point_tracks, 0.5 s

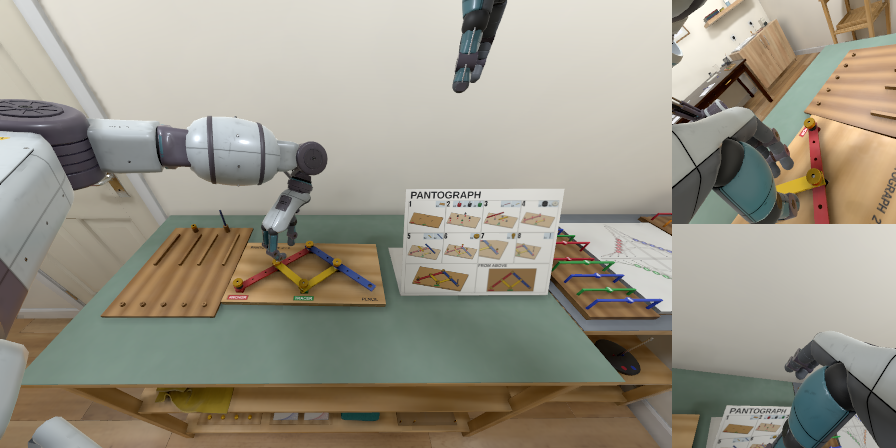R 208 -242 361, 0 78 63, 45 -56 69, 119, tips 21 -14 152, 30 130 154, 6 130 155. L -146 64 640, 1 78 63, 48 -55 68, 32, tips 22 -32 153, 34 -84 155, 9 -84 155. Base. Camera 569, 0 -77 -63
0: (498.2, -40.0, 0.286)
1: (461.5, 77.8, 0.313)
2: (466.2, 69.0, 0.410)
3: (0.021, -0.014, 0.152)
4: (0.030, 0.130, 0.154)
5: (0.006, 0.130, 0.155)
10: (276.9, 211.5, 0.564)
11: (289.6, 240.0, 0.658)
12: (278.1, 251.2, 0.623)
13: (0.022, -0.032, 0.153)
14: (0.034, -0.084, 0.155)
15: (0.009, -0.084, 0.155)
base: (0.000, 0.000, 0.000)

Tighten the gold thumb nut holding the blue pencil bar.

0: (498.5, -41.0, 0.285)
1: (461.7, 77.4, 0.313)
2: (466.2, 68.4, 0.409)
10: (292.6, 211.5, 0.565)
11: (297.0, 239.7, 0.659)
12: (299.0, 252.1, 0.620)
14: (0.034, -0.085, 0.155)
